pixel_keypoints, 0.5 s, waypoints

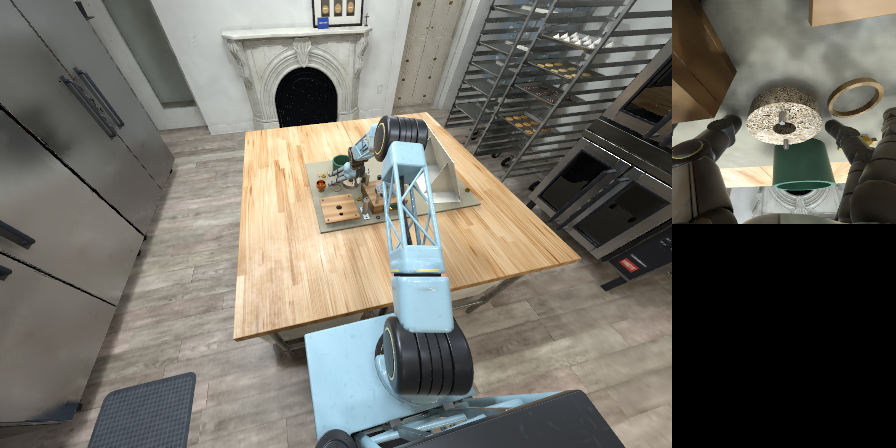R 90 -254 1311, -5 25 97, -100 1 -6, 115, tips 0 -71 176, 30 124 157, 0 68 178, -30 122 160. Base. Camera 1794, 0 -64 -77

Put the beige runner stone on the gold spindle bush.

R517419500524434499505434500t500512500i500499501m500487500r500504496 B501500500
